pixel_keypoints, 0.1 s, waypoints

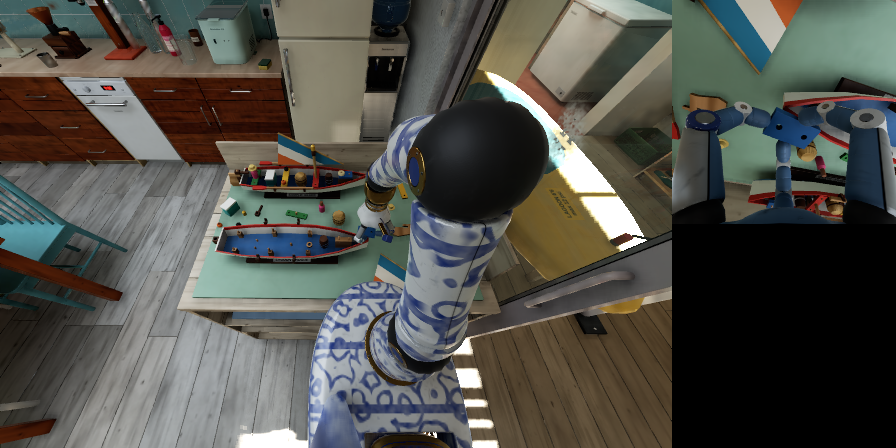R 106 30 715, 0 55 83, -97 -19 13, 36, tips 0 -25 132, 23 12 132, -23 13 132. Base. Head 0 57. Camera 1594, 0 -55 -84

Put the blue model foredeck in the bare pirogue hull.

R514480496519514501506513492t500501500i496499499m505499498 B501499500
